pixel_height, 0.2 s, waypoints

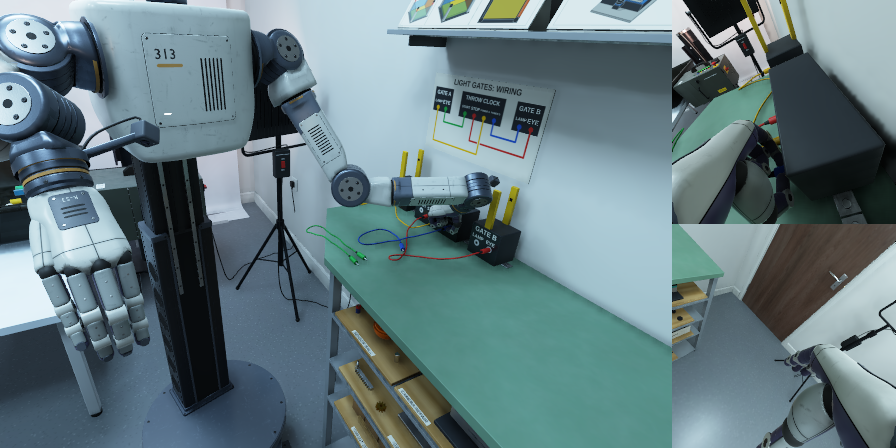R -231 285 337, 0 100 0, 67 0 -75, 96, tips 15 -12 123, 21 106 124, 4 106 125, -13 107 122, -28 104 102. L 358 516 1019, 19 97 16, 59 2 -80, 0, tips 15 -36 105, 18 -57 108, 7 -45 63, -10 -43 56, -22 -42 51. Base. Camera 546, 2 45 90, 100 -5 0

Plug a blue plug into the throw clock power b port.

R121307261500500500500 L447229031500500499499t506482489i504518488m500500500r500500500l501500500 B500500500
